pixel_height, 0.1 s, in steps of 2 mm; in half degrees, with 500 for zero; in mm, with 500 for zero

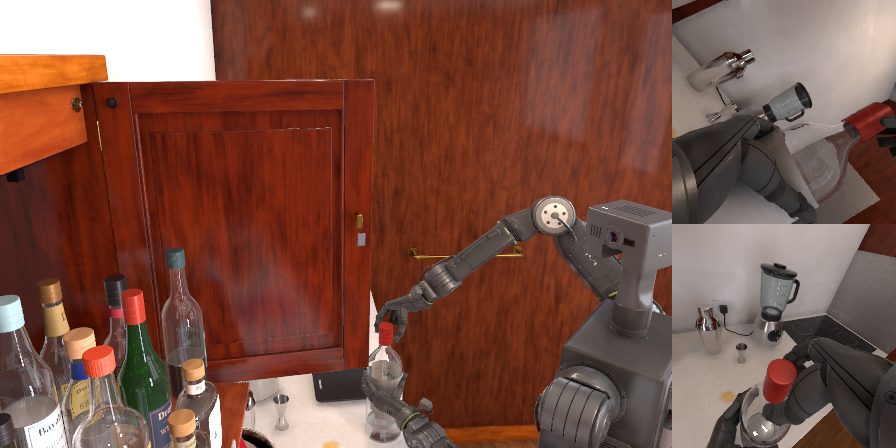R 132 675 1185, -32 90 -29, -65 2 76, 48, tips 13 9 104, 20 69 105, 5 70 105, -9 34 55, -18 33 50. L 124 793 1176, 3 -31 95, 100 0 -3, 81, tips 12 14 102, 18 -87 104, 4 -87 106, -10 -87 103, -24 -90 84. Camera 1888, 0 31 95, 100 0 0

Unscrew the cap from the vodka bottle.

R386332607501553501497t500503500i500498500m500498500r500499500l500500500 L382374547500500500493t497464504i499522503m500508501r501508502l501500500
